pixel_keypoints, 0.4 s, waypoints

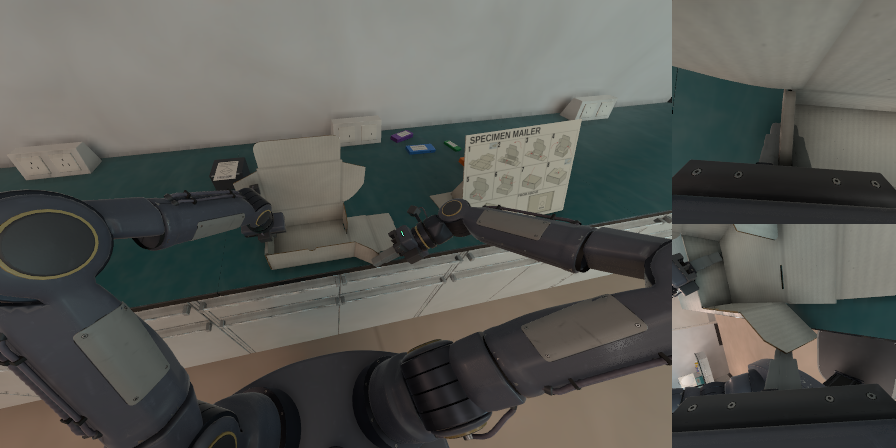R 112 100 605, -75 51 42, 64 41 65, 0. L -204 32 707, -7 31 95, 98 -14 12, 9. Base. Camera 573, 0 -66 -75

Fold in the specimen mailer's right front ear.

R572519516532550509536554509 L426497501438513501432515503 B500500500
